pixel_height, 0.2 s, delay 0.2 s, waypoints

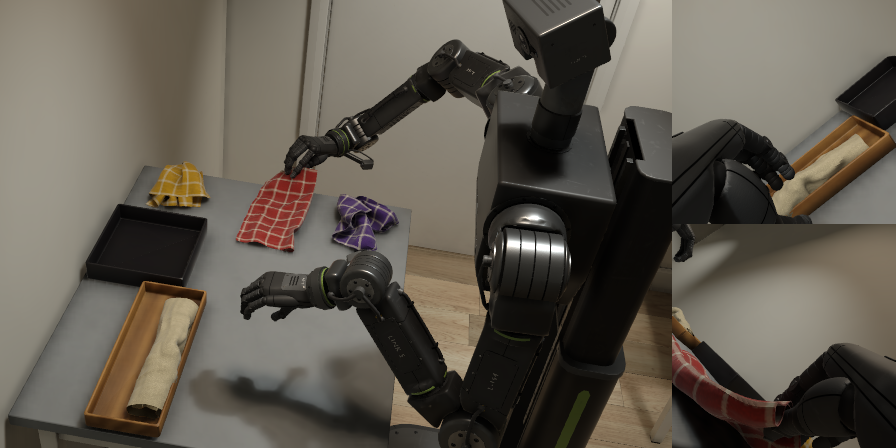R 22 1072 1481, -63 60 -50, -42 -80 -42, 0, tips 12 33 106, 17 44 106, 1 44 108, -10 38 103, -23 40 92. L -14 967 957, -35 93 12, 92 37 -13, 30, tips 12 -18 104, 18 -61 105, 3 -61 105, -11 -61 102, -23 -63 92. Base. Camera 1111, 7 63 77, 99 -11 0

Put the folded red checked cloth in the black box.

R293164070530497516500t504530489i499483493m503489495r500500500l500500500 L259306145501503500499t500500500i500500500m500501500r500501500l500500500 B499500500
